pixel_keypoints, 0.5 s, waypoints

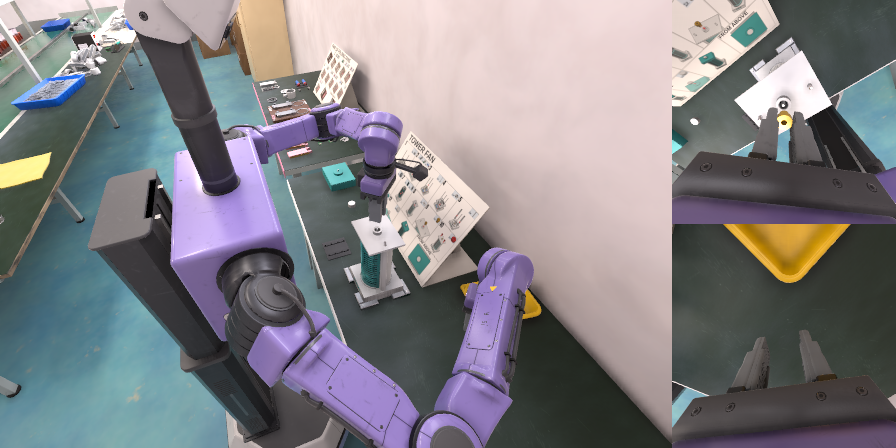R 328 238 747, 7 72 69, 90 26 -36, 39. L 101 -26 786, 6 72 69, -46 64 -62, 18. Base. Camera 812, -7 -72 -69

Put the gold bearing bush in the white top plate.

R654609500 L542440534539501538542493523
